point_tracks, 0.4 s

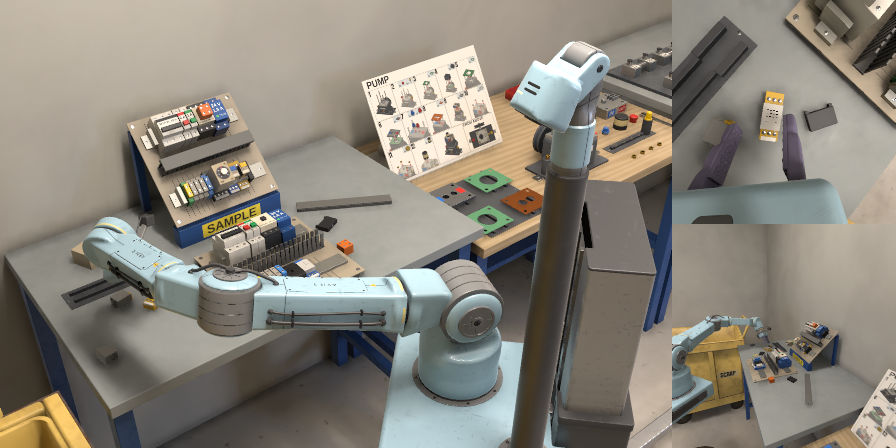R -374 108 1689, 25 36 90, 96 -19 -19, 50. Base. Camera 1089, -3 -83 -55
0: (128.2, 255.8, 1.581)
1: (140.6, 277.6, 1.696)
2: (171.2, 271.7, 1.682)
base: (0.000, 0.000, 0.000)

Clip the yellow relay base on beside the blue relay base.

0: (132.9, 246.2, 1.593)
1: (141.3, 279.1, 1.695)
2: (172.1, 266.6, 1.694)
